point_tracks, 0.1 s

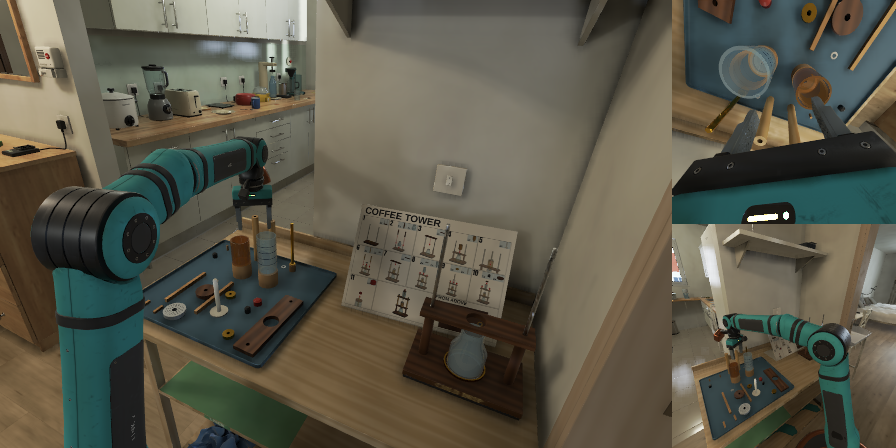R -247 3 1091, -4 90 44, -98 5 -18, 74. Base. Camera 676, 4 -90 -44
0: (251.2, 186.8, 1.037)
1: (269.5, 223.2, 1.099)
2: (237.8, 224.7, 1.082)
base: (0.000, 0.000, 0.000)

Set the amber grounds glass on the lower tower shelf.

0: (237.7, 193.2, 1.042)
1: (256.5, 229.3, 1.103)
2: (224.8, 230.6, 1.087)
